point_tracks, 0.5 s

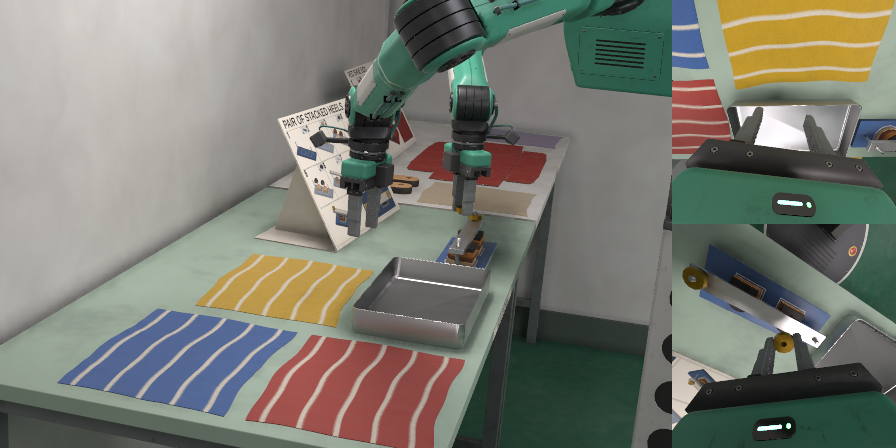R 253 -34 2021, -5 96 26, 39 26 -88, 27. L 47 2 1764, -6 96 27, 46 -21 86, 61. Base. Camera 614, 6 -96 -26
0: (466.8, 147.1, 1.989)
1: (455.7, 203.1, 2.042)
2: (467.4, 209.0, 2.000)
10: (366.6, 156.7, 1.732)
11: (371.7, 219.1, 1.799)
12: (351.8, 228.9, 1.729)
base: (0.000, 0.000, 0.000)

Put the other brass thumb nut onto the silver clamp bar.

0: (462.2, 159.7, 1.926)
1: (452.2, 218.3, 1.971)
2: (461.4, 222.5, 1.944)
10: (366.6, 156.7, 1.732)
11: (371.7, 219.2, 1.799)
12: (351.7, 228.9, 1.729)
